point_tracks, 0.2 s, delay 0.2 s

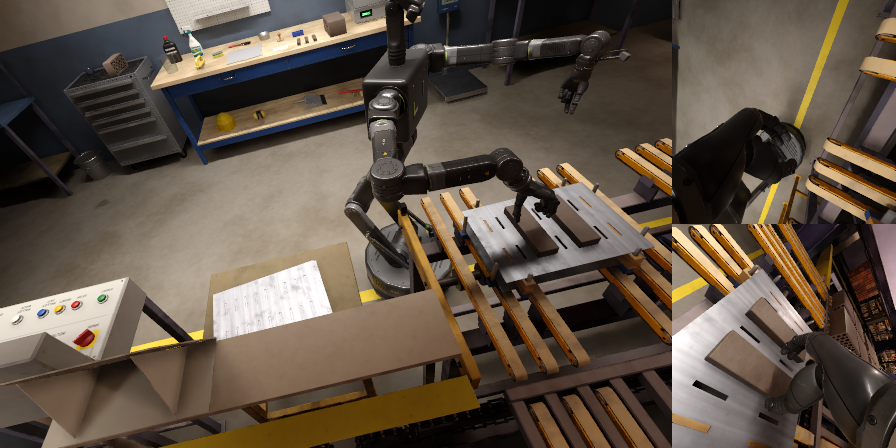R 580 -25 993, 20 83 52, 98 -22 -2, 73, tips 15 3 125, 24 91 126, 7 91 126, -10 40 66, -21 39 59. L 893 -435 1274, -21 96 19, -36 10 -93, 28, tips 15 -25 124, 24 -68 125, 6 -69 125, -10 -40 66, -22 -39 59. Base. Camera 1065, -18 -69 -70
0: (536.0, 178.0, 0.931)
1: (515.7, 218.0, 0.995)
2: (546.9, 211.1, 0.992)
3: (0.015, 0.003, 0.125)
4: (0.024, 0.091, 0.126)
5: (0.007, 0.091, 0.126)
6: (-0.010, 0.040, 0.066)
7: (-0.021, 0.039, 0.059)
10: (581.4, 75.2, 1.251)
11: (572.4, 106.8, 1.251)
12: (568.7, 109.5, 1.296)
13: (0.015, -0.025, 0.124)
14: (0.024, -0.068, 0.125)
15: (0.006, -0.069, 0.125)
16: (-0.010, -0.040, 0.066)
17: (-0.022, -0.039, 0.059)
base: (0.000, 0.000, 0.000)

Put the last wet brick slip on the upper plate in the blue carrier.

0: (516.0, 157.0, 0.912)
1: (496.5, 199.1, 0.976)
2: (528.2, 192.1, 0.974)
6: (-0.010, 0.040, 0.065)
7: (-0.022, 0.039, 0.059)
10: (581.3, 75.1, 1.251)
11: (572.2, 106.7, 1.251)
12: (568.5, 109.4, 1.296)
13: (0.015, -0.026, 0.125)
16: (-0.010, -0.041, 0.067)
17: (-0.021, -0.039, 0.059)
